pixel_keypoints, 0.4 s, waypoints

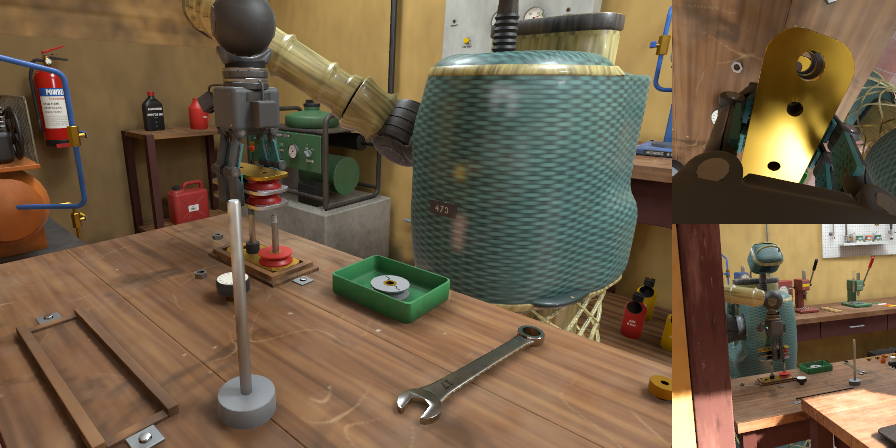R -129 -54 675, -1 95 30, 69 -21 69, 57. Camera 1075, 0 -95 -30

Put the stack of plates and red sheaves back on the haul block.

R420333501406460507441449494
